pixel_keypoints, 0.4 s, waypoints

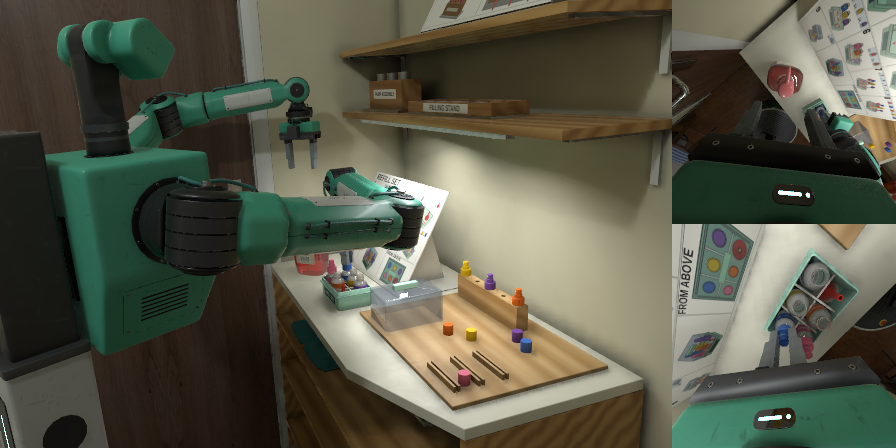R 30 93 1444, 7 97 25, -49 25 -83, 14. L -96 -171 1564, 7 97 25, 90 5 -44, 64. Base. Camera 1347, -6 -97 -25

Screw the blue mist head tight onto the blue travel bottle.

R508494502512557497509561505 L462347501479410501454410501 B500500500
